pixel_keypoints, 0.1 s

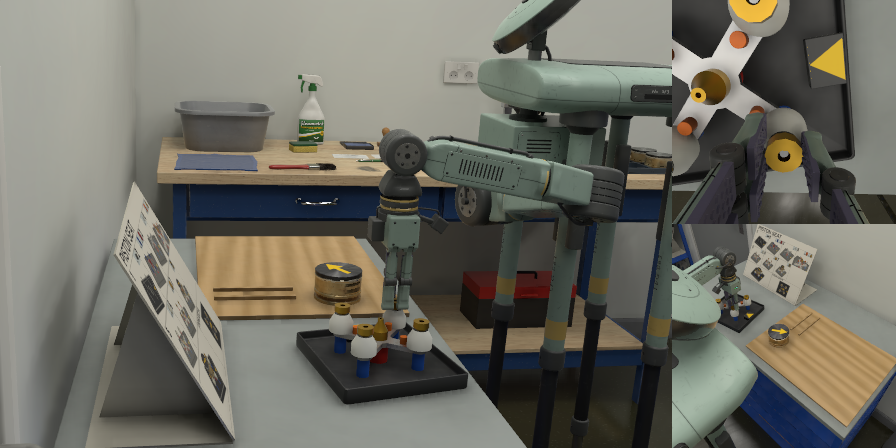R 96 121 1385, -5 97 25, -20 -26 95, 23. Base. Camera 1415, 5 -97 -25

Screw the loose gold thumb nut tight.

R560504501556610505556600498 B500500500
